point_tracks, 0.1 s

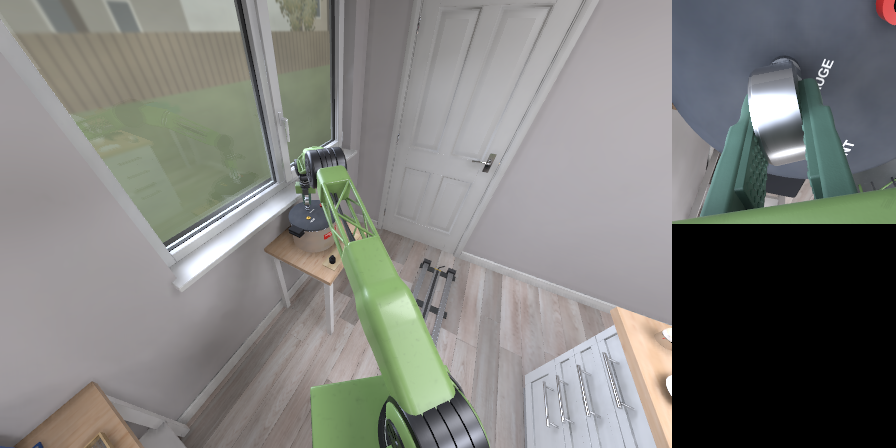R -170 -119 1335, 0 75 66, 100 -1 2, 21. Base. Head -8 41. Camera 1048, 0 -76 -66
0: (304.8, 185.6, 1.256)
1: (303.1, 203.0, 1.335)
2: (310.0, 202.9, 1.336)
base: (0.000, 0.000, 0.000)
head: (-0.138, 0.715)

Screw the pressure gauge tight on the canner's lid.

0: (304.8, 185.6, 1.256)
1: (305.0, 202.6, 1.337)
2: (308.1, 203.3, 1.333)
head: (-0.135, 0.716)
